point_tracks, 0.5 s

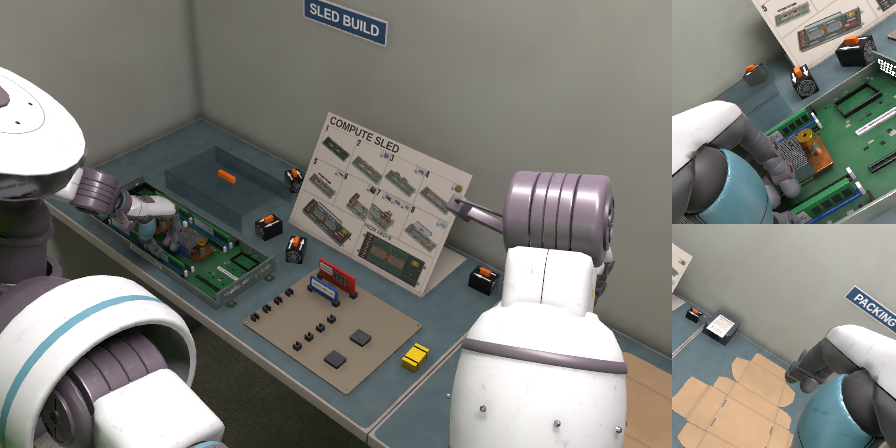R 251 112 857, -2 80 60, 67 -44 60, 119, tips 21 -14 152, 30 130 154, 6 130 155. L -401 51 1704, 3 75 66, -65 51 -56, 13, tips 21 -41 152, 34 -74 155, 9 -75 154. Base. Camera 1133, 2 -80 -60
0: (571.7, 238.3, 0.784)
1: (518.9, 350.8, 0.815)
2: (576.9, 289.5, 0.899)
3: (0.021, -0.014, 0.152)
4: (0.030, 0.130, 0.154)
5: (0.006, 0.130, 0.155)
10: (153.5, 205.4, 1.626)
11: (157.7, 248.7, 1.695)
12: (168.8, 241.2, 1.714)
13: (0.021, -0.041, 0.152)
14: (0.034, -0.074, 0.155)
15: (0.009, -0.075, 0.154)
base: (0.000, 0.000, 0.000)

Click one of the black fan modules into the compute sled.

0: (571.7, 238.8, 0.785)
1: (518.9, 351.2, 0.815)
2: (576.9, 289.9, 0.899)
10: (171.6, 187.1, 1.625)
11: (172.5, 231.6, 1.694)
12: (188.2, 225.3, 1.710)
13: (0.021, -0.038, 0.153)
14: (0.034, -0.078, 0.155)
15: (0.009, -0.078, 0.154)
